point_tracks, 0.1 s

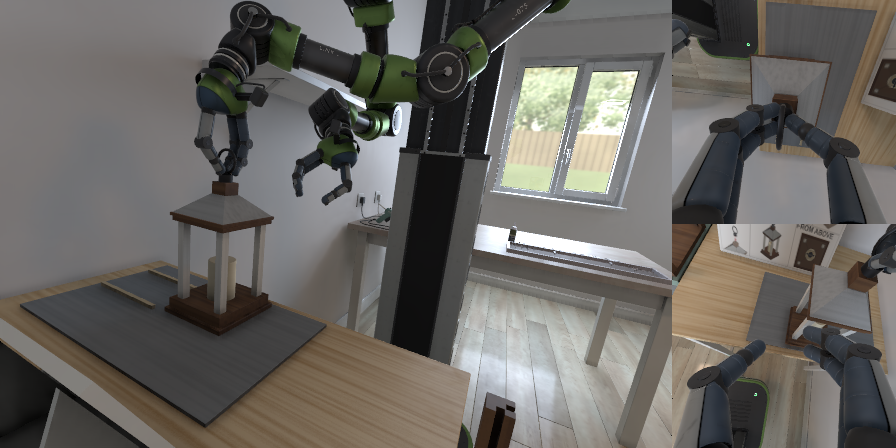R -44 -63 647, -41 79 -45, -91 -38 17, 41, tips 0 -29 145, 12 29 147, -12 29 146. L -194 -102 566, -6 96 26, -48 20 -86, 5, tips 0 10 145, 12 -12 148, -12 -11 147. Base. Camera 314, 11 -97 -20
0: (337.6, 149.8, 0.701)
1: (326.8, 197.0, 0.641)
2: (299.2, 185.8, 0.652)
3: (0.000, -0.029, 0.145)
4: (0.012, 0.029, 0.147)
5: (-0.012, 0.029, 0.146)
10: (221.7, 90.9, 0.534)
11: (218.1, 164.9, 0.555)
12: (229.1, 164.3, 0.576)
13: (0.000, 0.010, 0.145)
14: (0.012, -0.012, 0.148)
15: (-0.012, -0.011, 0.147)
base: (0.000, 0.000, 0.000)

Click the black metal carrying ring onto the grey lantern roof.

0: (337.6, 149.9, 0.701)
1: (326.8, 197.0, 0.641)
2: (299.2, 185.8, 0.652)
3: (0.000, -0.030, 0.145)
10: (221.7, 91.2, 0.534)
11: (206.7, 166.0, 0.534)
12: (239.0, 163.9, 0.597)
13: (0.000, 0.041, 0.147)
14: (0.012, -0.037, 0.148)
15: (-0.012, -0.039, 0.148)
